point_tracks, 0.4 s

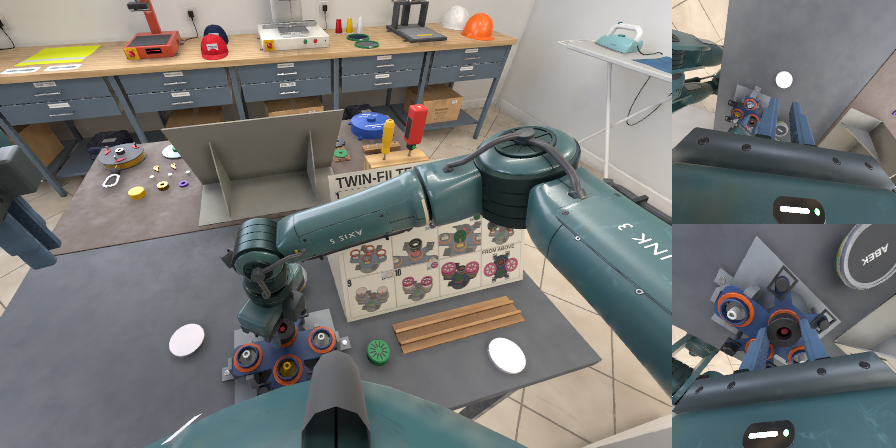R -94 180 508, 0 71 70, 37 -65 66, 43. L -332 28 329, 0 71 70, -42 -64 64, 17. Base. Head 0 45. Camera 569, 0 -71 -70
0: (270.4, 287.9, 0.424)
1: (271.5, 343.1, 0.487)
2: (289.5, 311.1, 0.528)
10: (-60.4, 155.0, 0.244)
11: (44.6, 236.8, 0.341)
12: (36.8, 259.9, 0.317)
base: (0.000, 0.000, 0.000)
head: (0.000, 0.780)

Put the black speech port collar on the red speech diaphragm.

0: (270.8, 289.4, 0.426)
1: (272.8, 342.5, 0.492)
2: (289.0, 313.6, 0.529)
10: (-60.3, 154.9, 0.244)
11: (44.6, 236.7, 0.341)
12: (36.9, 259.8, 0.317)
